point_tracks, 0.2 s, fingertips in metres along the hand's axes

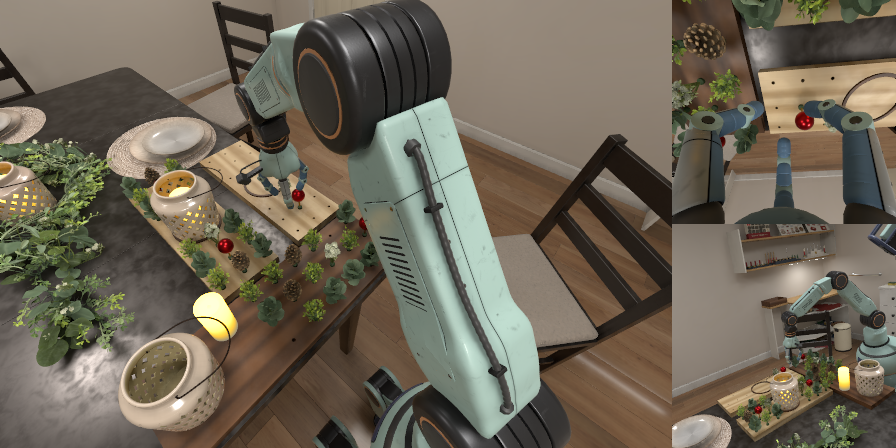R -118 -76 750, 6 59 81, -23 -78 59, 54, tips 0 -35 147, 30 17 147, -30 17 147. Base. Head -42 50. Camera 676, 0 -64 -76
0: (276.5, 154.7, 0.653)
1: (289.0, 203.3, 0.728)
2: (285.0, 181.8, 0.771)
3 thumb: (0.000, -0.035, 0.147)
4 index: (0.030, 0.017, 0.147)
5 middle: (-0.030, 0.017, 0.147)
base: (0.000, 0.000, 0.000)
head: (-0.734, 0.870)

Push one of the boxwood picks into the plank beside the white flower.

0: (269.0, 168.9, 0.621)
1: (281.7, 219.3, 0.694)
2: (280.6, 195.1, 0.739)
3 thumb: (0.000, -0.036, 0.147)
5 middle: (-0.031, 0.018, 0.146)
